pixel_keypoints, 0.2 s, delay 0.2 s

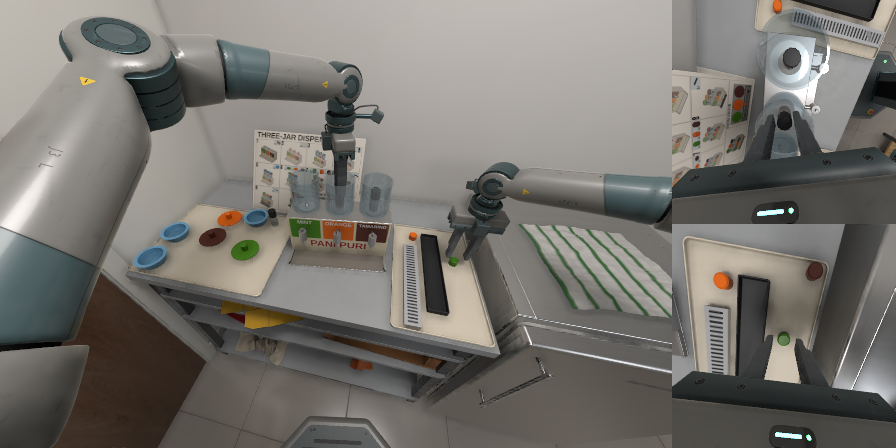R 374 92 688, 0 74 67, 98 13 -15, 41. L 11 -100 637, 0 74 67, 15 66 -73, 34. Base. Head 2 42. Camera 582, 0 -74 -67

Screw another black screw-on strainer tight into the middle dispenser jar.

R636501500 L503386499505452508501441490 B500500500
